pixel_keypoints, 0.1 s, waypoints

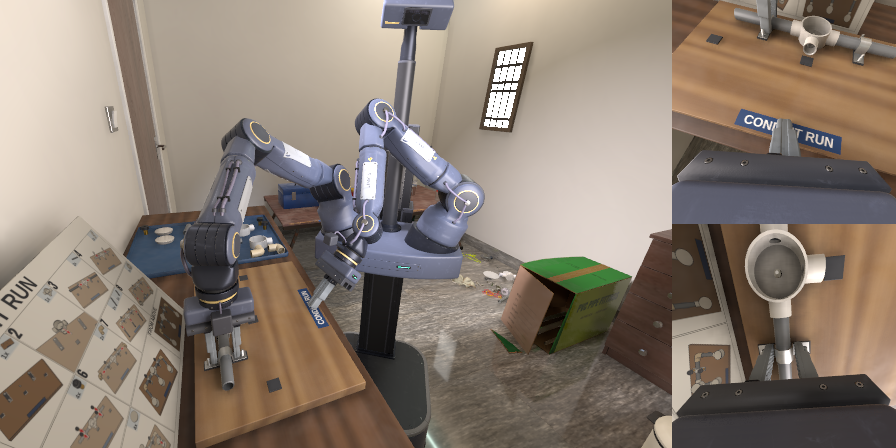R -209 241 569, -4 93 36, 91 -11 39, 29. L -52 189 727, -59 80 -10, -58 -33 75, 0. Base. Camera 478, 4 -93 -36

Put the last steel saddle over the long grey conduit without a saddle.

R383608499373695497404683500 L507561508477618516484627509 B500500500
